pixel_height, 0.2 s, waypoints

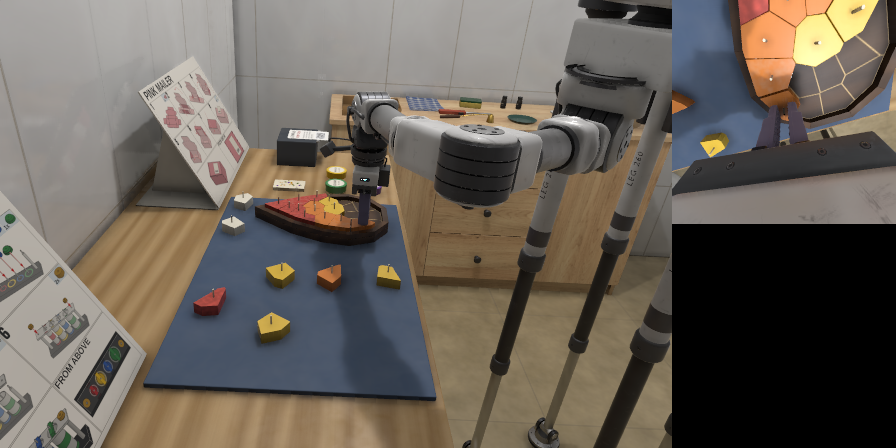R 81 471 922, 1 100 1, 14 -1 99, 13. Base. Camera 531, 2 47 88, 100 -5 0

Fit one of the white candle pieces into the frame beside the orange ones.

R363212067
